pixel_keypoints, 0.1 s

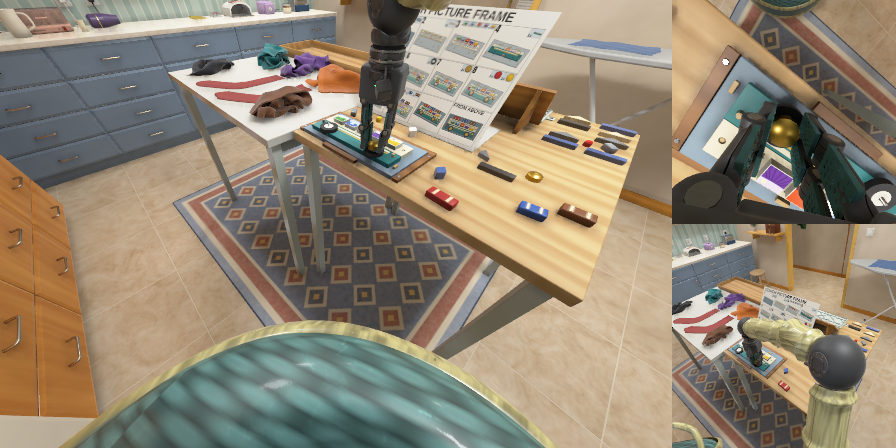R 91 -199 525, -1 67 74, -90 -32 28, 27. Base. Camera 1135, 0 -67 -74

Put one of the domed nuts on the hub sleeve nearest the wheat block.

R546286504549377501526369506 B500500500
